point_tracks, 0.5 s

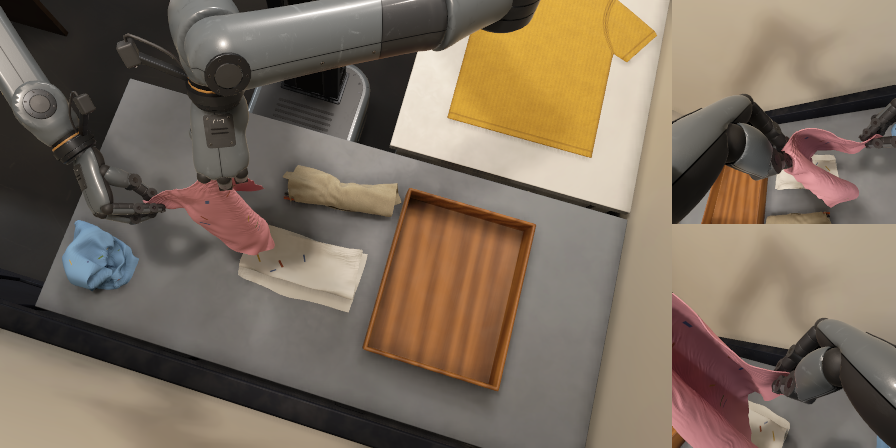R -304 -32 837, 76 24 61, -11 96 -24, 0, tips 16 39 124, 24 51 125, 6 48 125, -13 47 121. L -169 -83 699, -17 9 98, -14 -99 7, 0, tips 14 -42 123, 24 -49 124, 6 -51 125, -13 -48 121. Base. Camera 1165, 0 -20 -98
0: (78.2, 183.5, 0.764)
1: (155.7, 198.4, 0.839)
2: (153.3, 209.7, 0.834)
3: (0.016, 0.039, 0.124)
4: (0.024, 0.051, 0.125)
5: (0.006, 0.048, 0.125)
6: (-0.013, 0.047, 0.121)
10: (207.3, 142.8, 0.582)
11: (213.6, 157.1, 0.700)
12: (215.3, 171.0, 0.699)
13: (0.014, -0.042, 0.123)
14: (0.024, -0.049, 0.124)
15: (0.006, -0.051, 0.125)
16: (-0.013, -0.048, 0.121)
base: (0.000, 0.000, 0.000)

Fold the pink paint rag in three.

0: (60.5, 163.2, 0.735)
1: (137.5, 186.1, 0.821)
2: (134.2, 197.4, 0.816)
3: (0.021, 0.068, 0.112)
4: (0.022, 0.034, 0.117)
5: (0.006, 0.040, 0.120)
10: (196.9, 129.5, 0.587)
11: (215.9, 162.3, 0.705)
12: (214.5, 175.4, 0.699)
13: (0.020, -0.066, 0.112)
14: (0.023, -0.033, 0.117)
15: (0.006, -0.043, 0.121)
